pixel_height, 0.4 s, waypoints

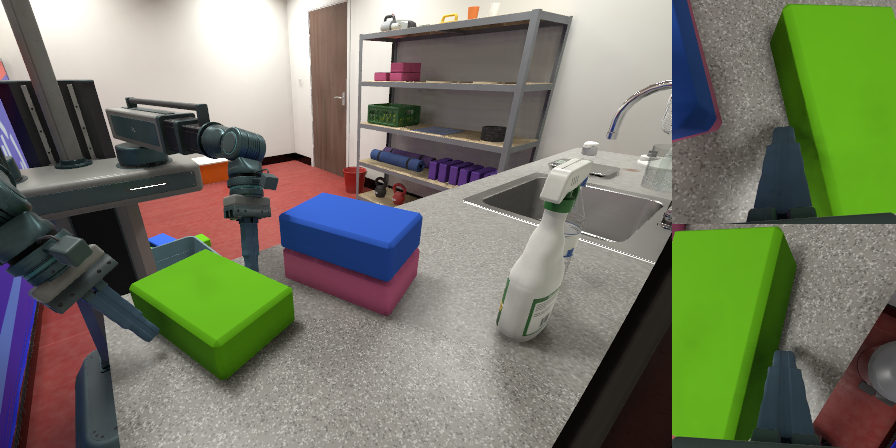R -273 333 351, 50 86 11, -41 34 -84, 0. L -161 334 511, 8 86 -50, -65 -34 -68, 0. Camera 378, 0 43 91, 100 1 0

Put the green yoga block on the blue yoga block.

R163320045500500500500 L241274045501500500501
